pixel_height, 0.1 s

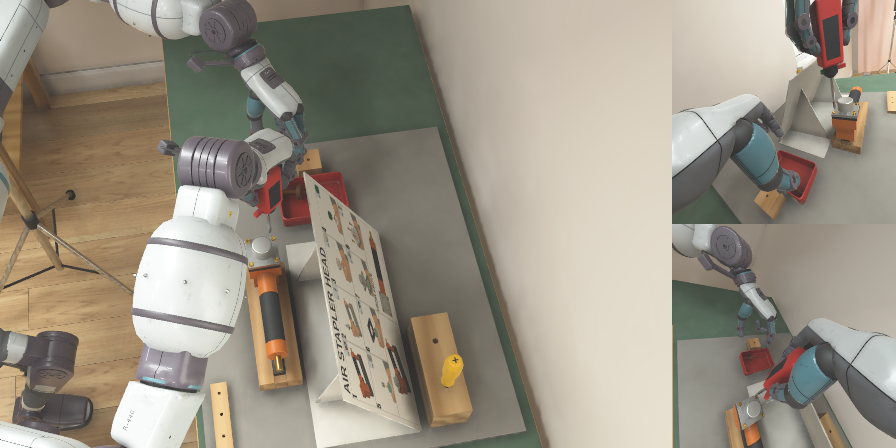R -97 1138 728, 0 100 1, 57 -1 82, 35, tips 26 29 153, 29 85 155, 5 83 154. L -85 1274 903, 5 94 -35, -81 24 53, 48, tips 22 -11 153, 22 -104 155, 9 -54 93. Base. Camera 1465, 2 87 50, 100 -2 0

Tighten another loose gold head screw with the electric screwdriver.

R262183332499511499485t500537488i500474491m501490496 L278147191500500500499t500501500i500500500m500500500
